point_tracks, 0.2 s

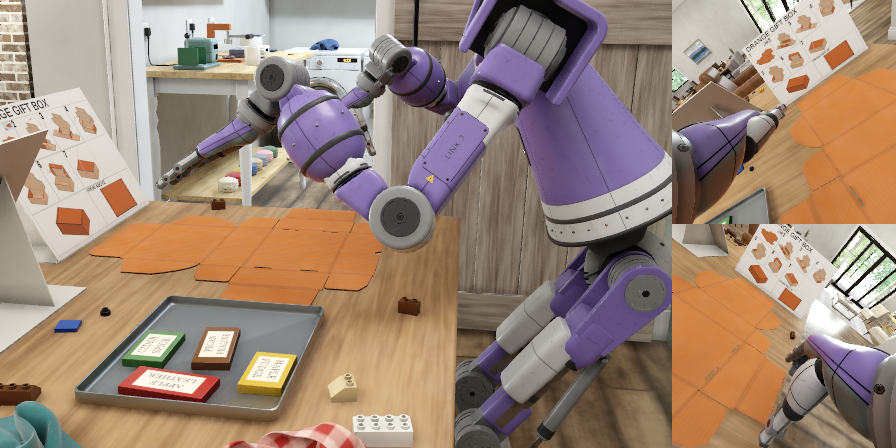R 18 -155 1641, 6 96 28, -99 1 16, 91, tips 15 -12 123, 19 106 124, 4 82 122, -13 89 122. L -186 -47 1276, -1 96 29, 99 5 -15, 28, tips 55 -103 75, 26 -140 101, 5 -153 102, -18 -145 98. Base. Camera 1248, 1 -96 -29
0: (340.3, 94.0, 1.607)
1: (369.1, 149.7, 1.632)
2: (318.0, 151.1, 1.650)
3: (0.015, -0.012, 0.123)
4: (0.019, 0.106, 0.124)
5: (0.004, 0.082, 0.122)
6: (-0.013, 0.089, 0.122)
10: (221.1, 123.1, 1.242)
11: (237.5, 195.5, 1.273)
12: (209.5, 194.1, 1.280)
13: (0.055, -0.103, 0.075)
14: (0.026, -0.140, 0.101)
15: (0.005, -0.153, 0.102)
16: (-0.018, -0.145, 0.098)
base: (0.000, 0.000, 0.000)

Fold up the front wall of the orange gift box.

0: (340.3, 94.1, 1.607)
1: (364.5, 149.9, 1.633)
2: (322.5, 151.0, 1.648)
4: (0.016, 0.106, 0.124)
5: (0.006, 0.044, 0.076)
6: (-0.010, 0.039, 0.073)
10: (221.1, 123.1, 1.242)
11: (237.7, 195.6, 1.273)
12: (209.3, 194.2, 1.280)
13: (0.055, -0.103, 0.074)
14: (0.026, -0.142, 0.098)
16: (-0.018, -0.144, 0.098)
